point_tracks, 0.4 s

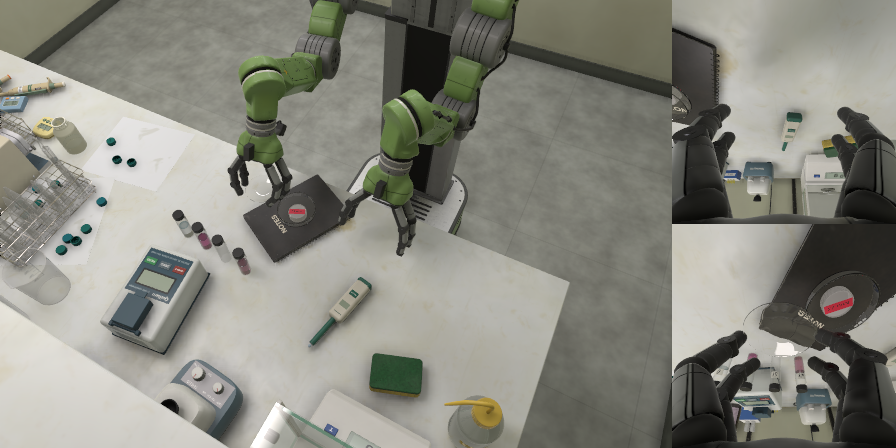R -169 -71 1056, -12 79 60, 90 34 -27, 75, tips 18 -49 146, 18 42 147, -18 37 146, -18 -38 147. L 81 13 980, -18 79 59, 83 44 -34, 120, tips 18 68 147, 18 -68 147, -18 -68 147, -18 68 147. Camera 932, -5 -54 -84
0: (259.6, 142.4, 0.984)
1: (240.2, 184.0, 1.069)
2: (276.9, 197.9, 1.043)
3: (0.018, -0.049, 0.146)
4: (0.018, 0.042, 0.147)
5: (-0.018, 0.037, 0.146)
6: (-0.018, -0.038, 0.147)
10: (388.7, 180.2, 0.909)
11: (404.4, 244.9, 0.957)
12: (345.7, 214.4, 1.004)
13: (0.018, 0.068, 0.147)
14: (0.018, -0.068, 0.147)
15: (-0.018, -0.068, 0.147)
16: (-0.018, 0.068, 0.147)

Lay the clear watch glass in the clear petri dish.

0: (289.2, 151.6, 0.979)
1: (272.7, 198.4, 1.054)
2: (307.7, 204.0, 1.041)
3: (0.018, -0.045, 0.146)
4: (0.018, 0.037, 0.146)
5: (-0.018, 0.038, 0.146)
10: (388.9, 180.3, 0.909)
11: (404.7, 245.2, 0.957)
12: (345.8, 214.5, 1.004)
13: (0.018, 0.069, 0.147)
